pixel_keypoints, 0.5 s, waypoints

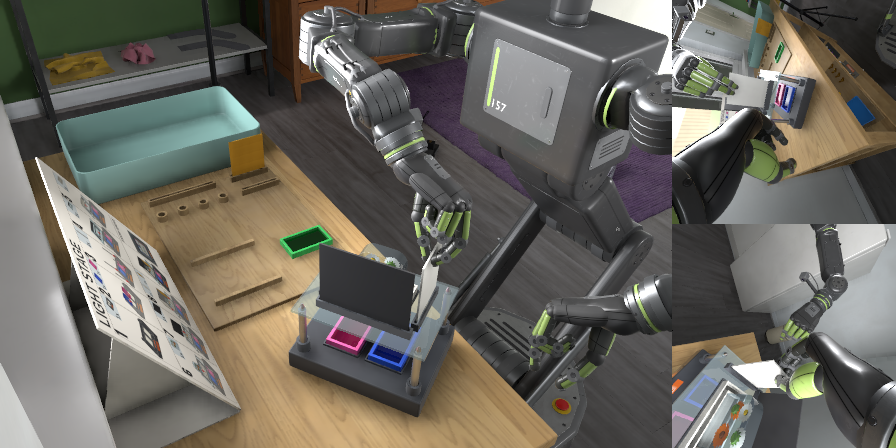R 134 41 844, -13 96 26, 90 22 -37, 0, tips 15 40 124, 24 53 125, 6 53 125, -10 42 56, -22 42 51. L 276 189 790, -40 88 26, 65 47 -59, 12, tips 15 -27 124, 15 -66 125, 7 -43 74, -10 -40 66, -21 -39 60. Base. Camera 1567, 1 -79 -62

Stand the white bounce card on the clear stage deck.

R609431513t501513495i498494498m499493497r500500501l501500500 L759599500723730498699704502t500500500i500500500m500500500r500500499l500500500 B500500500
